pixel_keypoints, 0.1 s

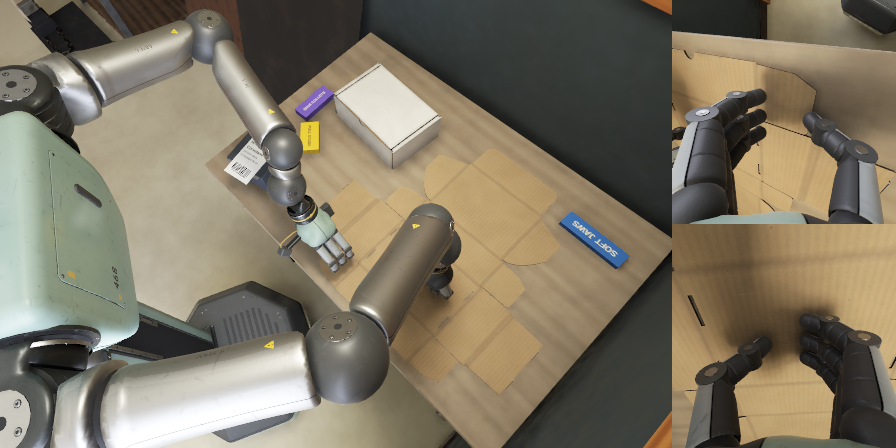R 203 129 959, 11 39 91, -68 -64 35, 28, tips 0 -22 143, 23 24 146, 0 24 146, -23 24 145. L -6 72 998, 38 62 68, -57 -43 71, 38, tips 0 30 145, 23 -27 146, 0 -26 147, -23 -26 147. Base. Camera 967, -11 -40 -91

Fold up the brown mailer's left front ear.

R594563509598601506580574509t500494502i500501501m500502501r500502501 L477499500491538502506557496t500500500i500500500m500500500r500500500 B500500500
